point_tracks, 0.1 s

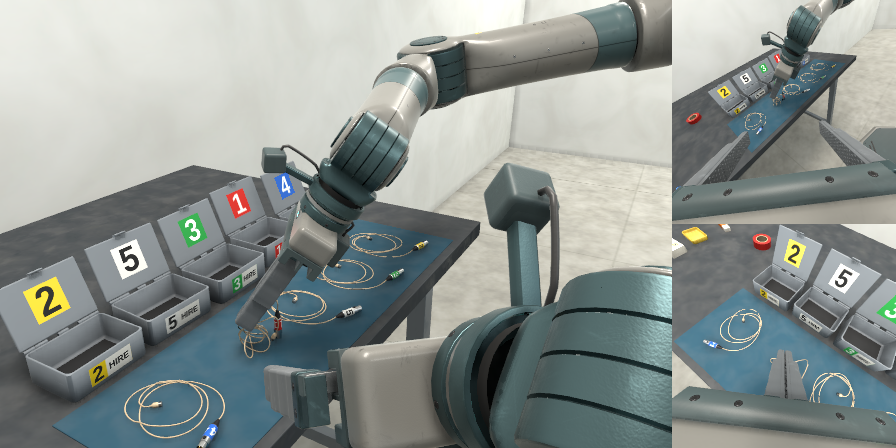R -109 116 699, -56 76 33, 2 -39 92, 1. L 23 110 416, -30 21 93, 95 -4 31, 128. Camera 433, -1 -92 -39
0: (300.0, 244.3, 0.659)
1: (246.6, 320.1, 0.689)
2: (249.3, 311.0, 0.709)
10: (443.4, 378.9, 0.304)
11: (453.8, 358.3, 0.439)
12: (268.4, 383.7, 0.393)

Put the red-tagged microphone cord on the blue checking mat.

0: (291.8, 272.5, 0.644)
1: (237.1, 349.3, 0.673)
2: (240.5, 338.1, 0.695)
10: (444.0, 379.0, 0.304)
11: (454.1, 358.5, 0.439)
12: (268.7, 383.6, 0.393)
